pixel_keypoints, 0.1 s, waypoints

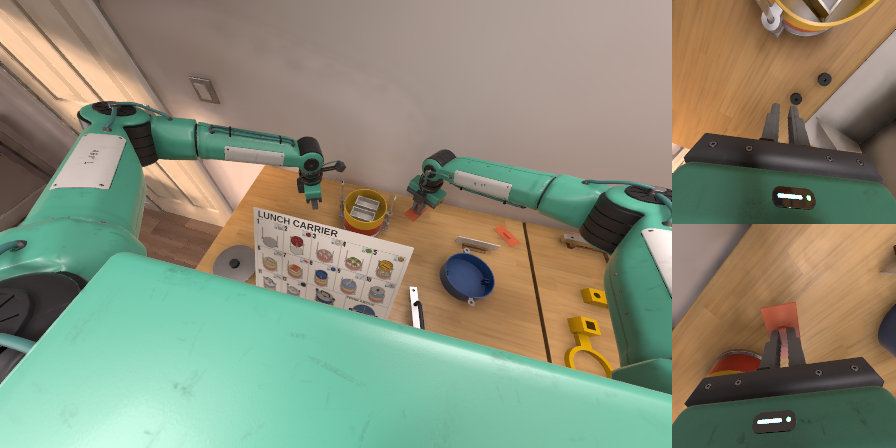R 294 -54 812, 0 54 84, 68 62 -40, 11. L -73 -70 767, 0 54 84, 13 83 -54, 13. Base. Camera 740, 0 -54 -84

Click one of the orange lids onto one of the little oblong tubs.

R585425482572458483576464487 L475431500478474500478463500 B500499500
